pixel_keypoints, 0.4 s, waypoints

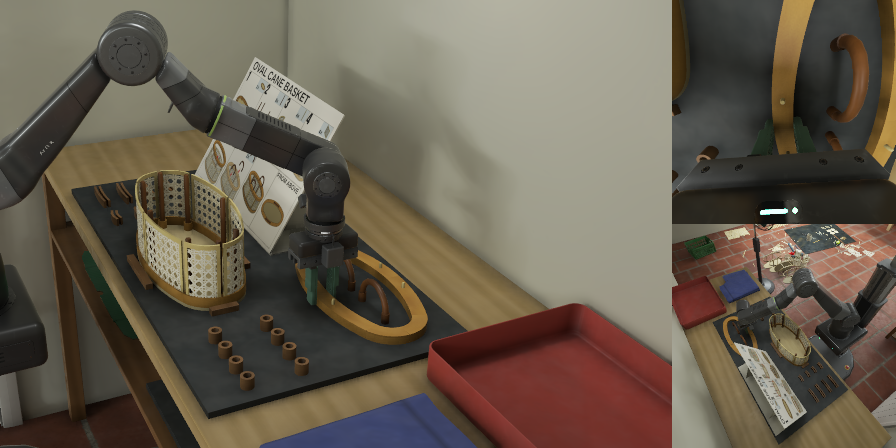R -25 124 1567, -4 90 44, 89 -17 43, 26. Base. Camera 824, 4 -90 -44

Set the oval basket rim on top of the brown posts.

R488479488481575492491572485 B500500500
